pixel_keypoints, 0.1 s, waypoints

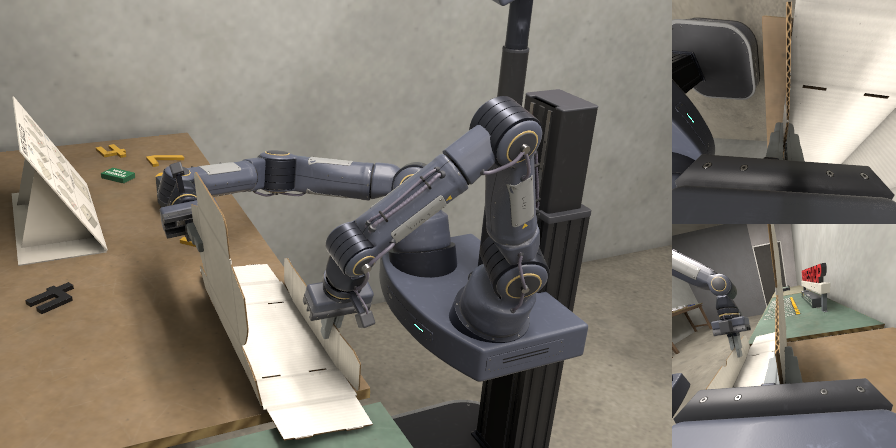R -252 38 1479, 38 53 -76, -92 21 -32, 3. L -13 194 1425, -17 69 71, -93 13 -35, 3. Base. Camera 844, 2 -90 -43

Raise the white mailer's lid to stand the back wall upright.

R358488506377535505368537506 L502596500486659501495656500 B500500500
